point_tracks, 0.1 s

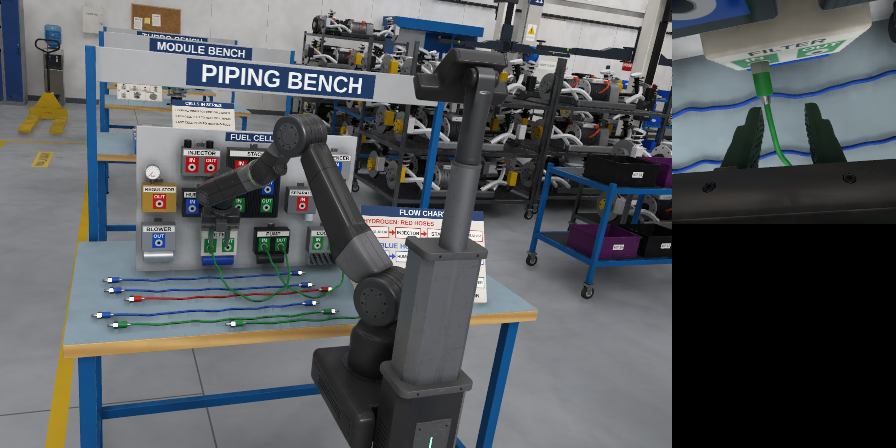R -362 56 1801, -18 78 60, 96 2 27, 34. Base. Camera 753, 11 -95 -30
0: (220.1, 210.5, 1.729)
1: (208.6, 241.2, 1.793)
2: (226.5, 241.4, 1.808)
base: (0.000, 0.000, 0.000)

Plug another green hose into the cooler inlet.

0: (229.5, 213.1, 1.706)
1: (219.7, 243.6, 1.776)
2: (237.7, 244.8, 1.783)
